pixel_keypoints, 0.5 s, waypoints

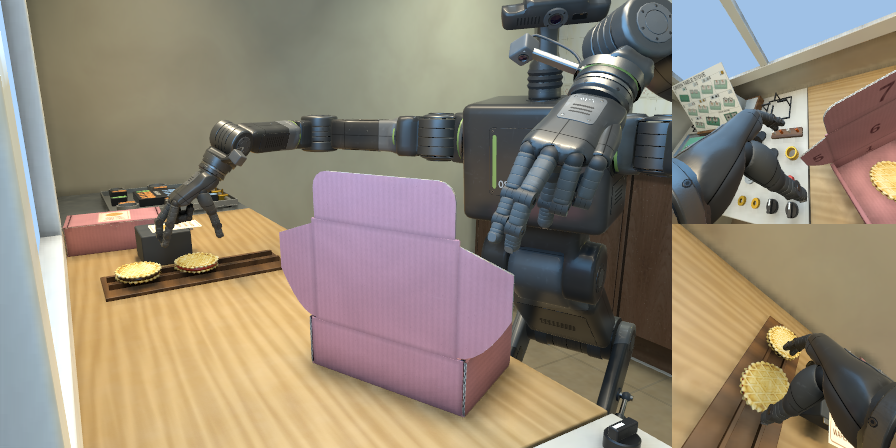R -304 27 1135, 3 97 25, -89 14 -43, 96, tips 15 -11 123, 24 105 125, 6 105 125, -10 40 66, -21 39 60. L 194 1 544, -17 93 31, 62 -14 77, 96, tips 15 12 123, 24 -106 124, 7 -106 126, -10 -40 67, -22 -39 60. Base. Camera 1223, -3 -97 -24

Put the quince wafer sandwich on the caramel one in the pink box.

R357470514388544516335559511i500500500m500500500r500500500l500500500 L725324499707489497669514503t500500501i500500500m500500500r500500500l500500501 B500500500
